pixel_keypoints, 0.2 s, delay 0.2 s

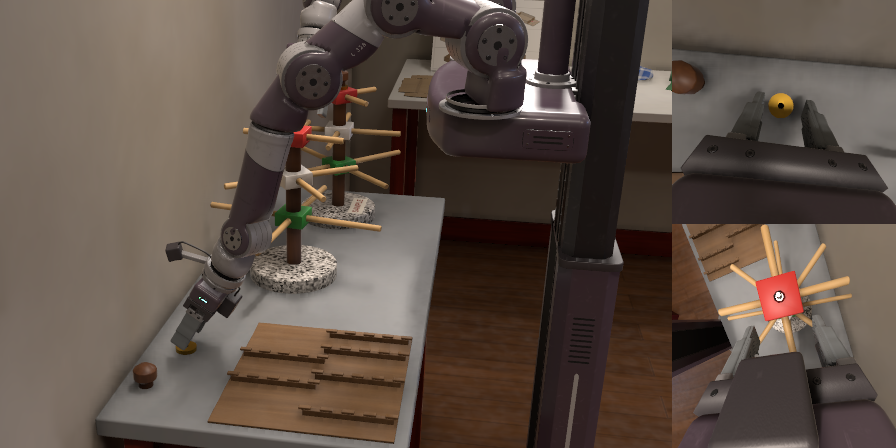R -65 -225 1687, -17 98 -8, -94 -14 30, 72. L -252 183 1478, -49 74 46, 27 -37 89, 50. Base. Camera 763, 1 -93 -38

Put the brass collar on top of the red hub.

R476238500 L377599505356658505339688505 B500500500
